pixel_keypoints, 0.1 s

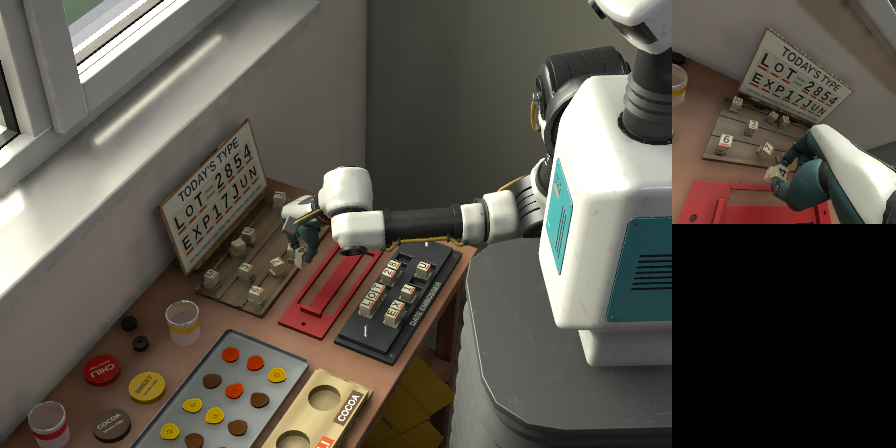R -59 48 1725, 1 74 67, -65 -51 57, 5, tips 15 32 124, 16 60 125, 6 44 67, -10 41 59, -21 40 54. Base. Camera 1275, -1 -74 -67

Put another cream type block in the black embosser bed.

R492455505495537506491526505t501514496i502487495m500500498r500500498l500501499 B500500500
